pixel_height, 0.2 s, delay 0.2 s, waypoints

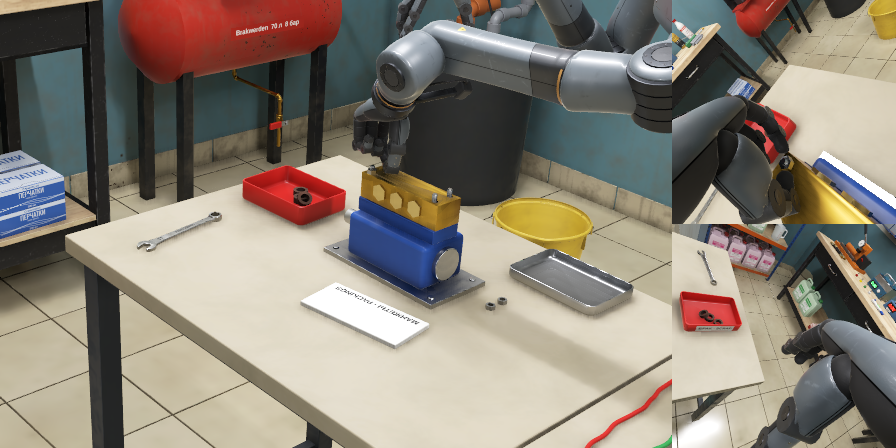R 207 525 1915, 0 100 0, -100 0 3, 96, tips 17 -13 122, 29 106 123, 6 107 125, -18 107 121. L 108 647 1578, 1 100 -1, 33 -1 -94, 9, tips 17 -29 108, 26 -64 109, 6 -43 74, -13 -40 66. Base. Camera 787, 2 43 90, 100 -5 0

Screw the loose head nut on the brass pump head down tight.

R437032263500500500500 L384166142500452500499t500499500i499499500m500500500r500500500 B500500500
